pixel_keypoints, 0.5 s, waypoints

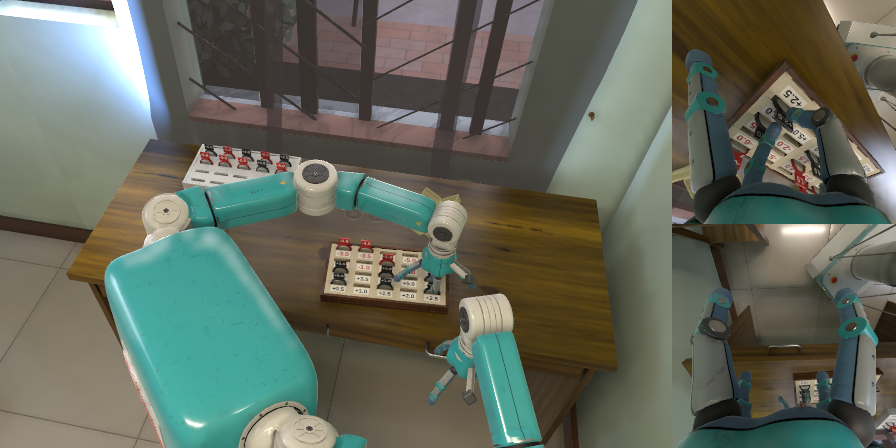R 236 289 1104, 0 67 75, -53 -63 56, 126, tips 0 -73 123, 72 0 123, 0 72 123, -72 0 123. L 230 139 1395, -1 66 75, -12 74 -66, 12, tips 0 12 123, 88 0 116, 0 -13 124, -86 0 116. Base. Camera 1197, 0 -67 -75

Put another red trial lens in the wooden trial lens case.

R637682500i500500500 L603532493596591492596571495t500503500i506500494m500498500r489500492 B500500500
